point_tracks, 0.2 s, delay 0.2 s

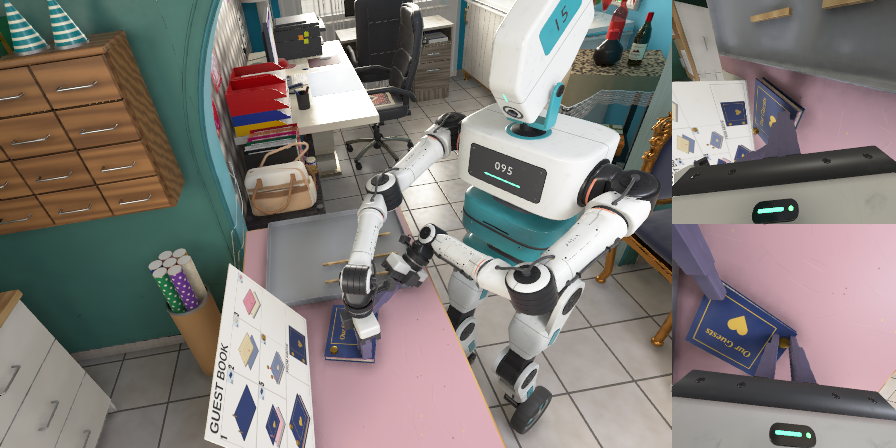R 73 320 1007, 11 78 62, 31 57 -76, 19. L 105 234 1110, -59 77 26, 72 35 61, 0. Base. Camera 917, -11 -78 -62
0: (360.2, 319.2, 0.933)
1: (360.8, 342.5, 1.022)
2: (366.5, 355.0, 0.992)
10: (399.2, 275.1, 1.079)
11: (374.6, 307.2, 1.116)
12: (369.9, 305.7, 1.104)
base: (0.000, 0.000, 0.000)

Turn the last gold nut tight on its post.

0: (360.3, 319.0, 0.933)
1: (363.6, 343.3, 1.020)
2: (363.7, 354.1, 0.995)
10: (399.2, 276.1, 1.080)
11: (374.9, 308.2, 1.118)
12: (370.1, 306.7, 1.106)
